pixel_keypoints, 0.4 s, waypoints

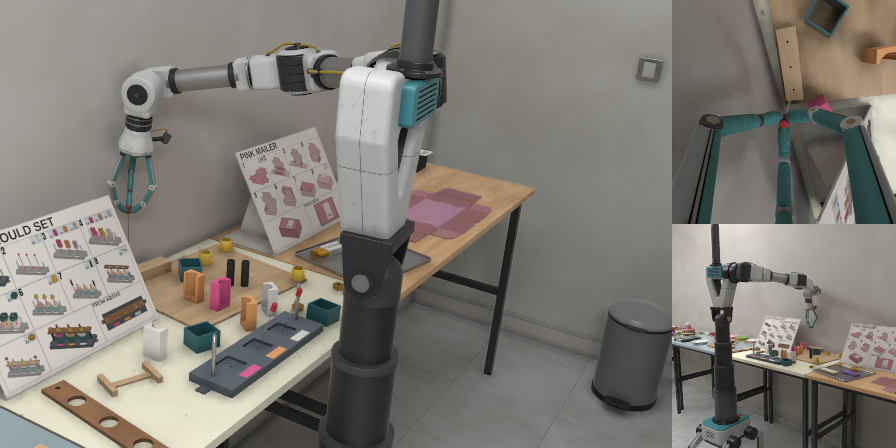R -491 -39 1970, -20 89 41, 25 45 -86, 7, tips 0 -9 198, 8 5 199, -10 6 199. Base. Camera 1705, 9 -93 -35

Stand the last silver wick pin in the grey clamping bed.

R316386463310455462310461465t500511496i484491493m516492494 B500500500
